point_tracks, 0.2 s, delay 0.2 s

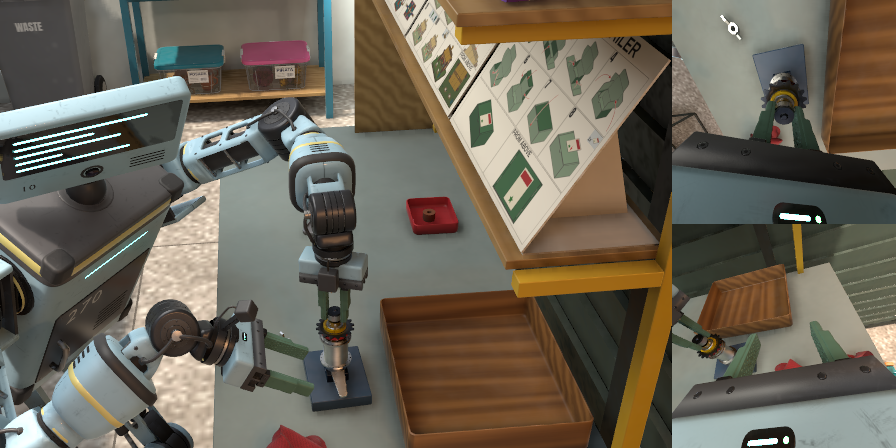R -52 219 1222, 87 35 36, 13 53 -84, 70. L -2 157 1437, 2 85 53, 97 12 -23, 24. Base. Camera 1062, -1 -85 -53
0: (227.9, 345.0, 1.179)
1: (297.8, 348.8, 1.260)
2: (303.6, 389.6, 1.185)
10: (332.3, 255.6, 1.374)
11: (345.9, 313.5, 1.432)
12: (321.7, 310.0, 1.442)
base: (0.000, 0.000, 0.000)

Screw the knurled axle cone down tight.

10: (332.0, 255.6, 1.374)
11: (340.7, 316.9, 1.425)
12: (326.9, 306.7, 1.450)
